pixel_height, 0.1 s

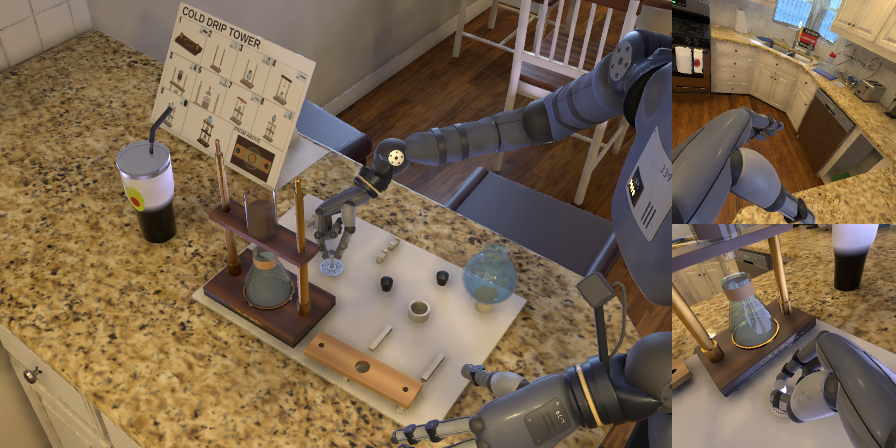R -9 1055 1036, -7 71 -70, -99 0 10, 1, tips 15 36 124, 16 59 126, 6 44 68, -10 40 60, -21 40 55. L 105 672 438, -63 59 51, 66 5 75, 96, tips 15 12 123, 21 -106 124, 4 -106 125, -13 -107 122, -28 -104 102. Base. Camera 1110, 0 69 73, 100 0 0

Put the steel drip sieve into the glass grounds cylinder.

R331245072500500500499t501512496i502489496m500500497r500501498l500500499 L438405438 B500500500
